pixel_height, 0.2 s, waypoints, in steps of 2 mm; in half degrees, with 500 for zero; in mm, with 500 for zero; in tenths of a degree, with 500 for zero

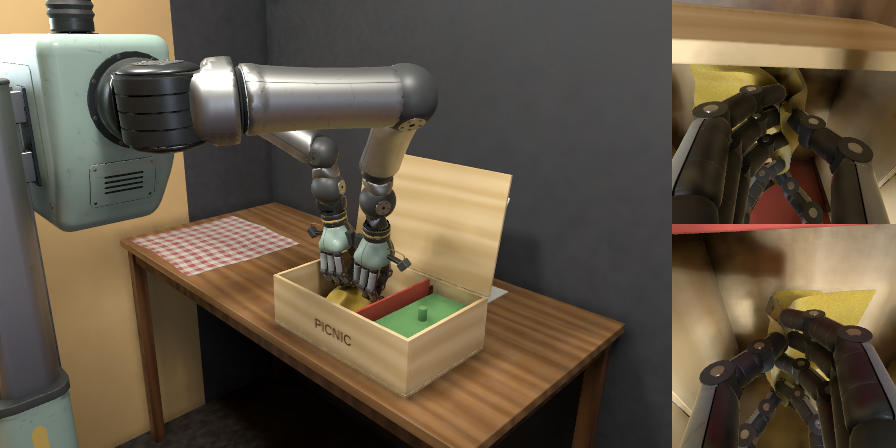R 87 552 1144, 1 98 18, -70 13 -70, 0, tips 0 -7 144, 23 6 144, 0 9 148, -23 -4 145. L 26 553 1214, 18 98 1, 72 -14 68, 0, tips 0 12 145, 23 -8 145, 0 -6 148, -23 3 145. Base. Camera 1437, 0 32 95, 100 0 0

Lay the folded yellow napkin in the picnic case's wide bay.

R380298431504501496500t500510495i500500500m500490496r500497498 L352285431504500496499t500487494i500502499m500511495r500504498 B500500500
